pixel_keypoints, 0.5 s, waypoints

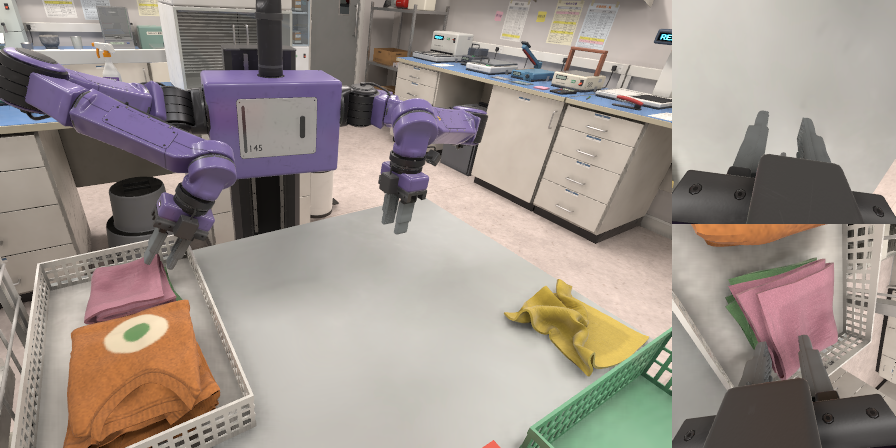R -332 65 727, -55 80 25, -72 -30 -62, 32. L 124 -3 810, -10 87 49, -49 -47 73, 33. Base. Camera 1319, 5 -86 -51

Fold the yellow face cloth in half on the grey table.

R356396410374488449341494452 L568418500 B500500500
